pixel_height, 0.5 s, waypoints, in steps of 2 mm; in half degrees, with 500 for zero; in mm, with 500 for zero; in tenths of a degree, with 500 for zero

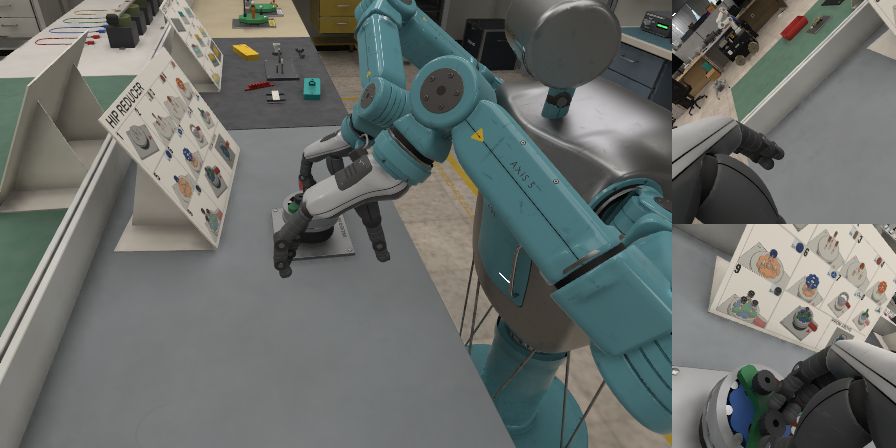R -10 460 735, 0 100 1, -85 0 52, 20, tips 13 29 124, 24 65 125, 6 63 123. L 10 349 416, -1 100 0, 99 1 17, 96, tips 15 12 123, 21 -106 124, 4 -106 125. Base. Camera 1409, 2 58 81, 100 -3 0

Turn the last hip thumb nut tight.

R322193474499372499502t500500500i500500500m501503501 L334255530500500500500 B500500500
